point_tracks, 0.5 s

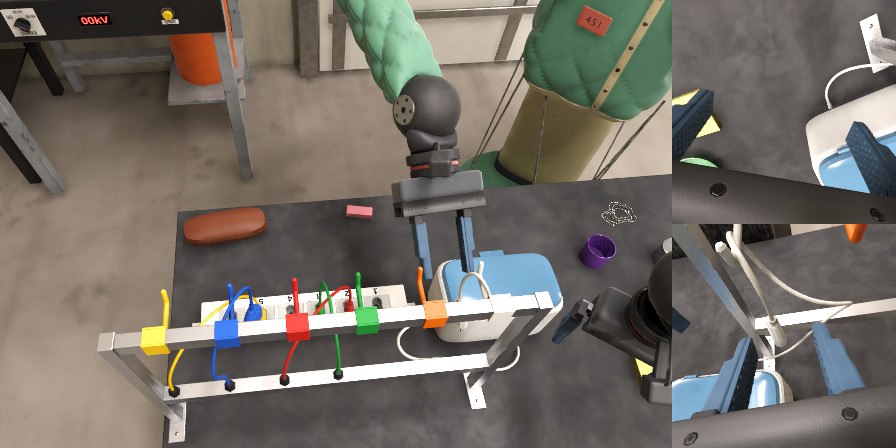R 147 56 687, 14 99 4, -98 14 -13, 46. L 357 179 691, -2 54 84, -84 -46 27, 110. Camera 836, 2 -54 -84
0: (434.1, 175.4, 0.682)
1: (469.4, 261.6, 0.691)
2: (421.7, 269.1, 0.683)
10: (650.9, 322.4, 0.590)
11: (556.0, 331.6, 0.709)
12: (652.2, 383.3, 0.673)

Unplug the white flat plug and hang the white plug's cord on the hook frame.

0: (426.9, 123.5, 0.679)
1: (471.1, 209.4, 0.689)
2: (405.7, 219.0, 0.678)
10: (649.8, 321.9, 0.590)
11: (555.1, 331.1, 0.709)
12: (651.2, 382.8, 0.673)
